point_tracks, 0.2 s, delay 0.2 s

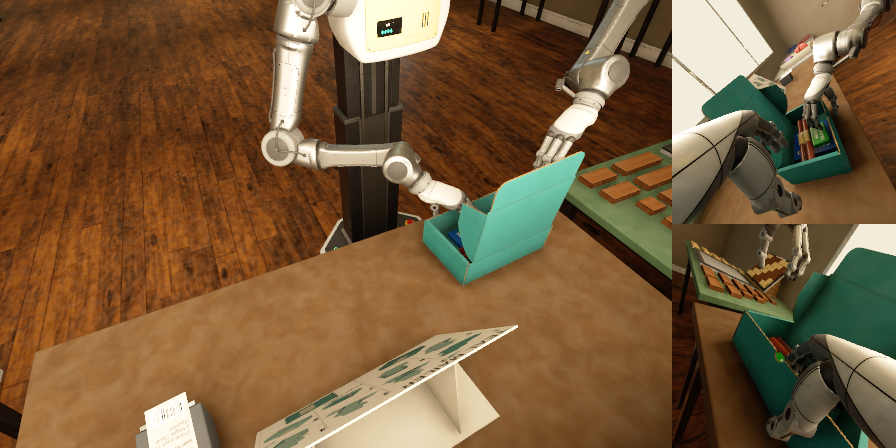R 325 -9 1056, 34 70 63, 83 9 -54, 70, tips 12 8 134, 25 94 135, 6 95 135, -12 94 131. L 536 -153 977, -3 81 59, 72 -39 58, 70, tips 12 -8 134, 25 -94 136, 6 -94 135, -11 -95 132. Base. Camera 1595, -8 -71 -70
0: (447.3, 186.6, 0.980)
1: (438.0, 218.5, 1.080)
2: (471.1, 221.2, 1.031)
3: (0.012, 0.008, 0.134)
4: (0.025, 0.094, 0.135)
5: (0.006, 0.095, 0.135)
6: (-0.012, 0.094, 0.131)
10: (565.7, 116.5, 0.906)
11: (554.3, 157.3, 1.003)
12: (540.1, 168.1, 0.951)
13: (0.012, -0.008, 0.134)
14: (0.025, -0.094, 0.136)
15: (0.006, -0.094, 0.135)
16: (-0.011, -0.095, 0.132)
base: (0.000, 0.000, 0.000)

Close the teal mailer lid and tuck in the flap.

0: (447.7, 190.4, 0.986)
1: (437.0, 220.8, 1.088)
2: (468.9, 224.7, 1.043)
3: (0.012, 0.009, 0.134)
5: (0.006, 0.089, 0.138)
6: (-0.012, 0.095, 0.131)
10: (559.5, 95.0, 0.876)
11: (547.7, 132.6, 0.984)
12: (539.4, 150.1, 0.932)
13: (0.011, -0.008, 0.134)
14: (0.025, -0.094, 0.135)
16: (-0.012, -0.095, 0.132)
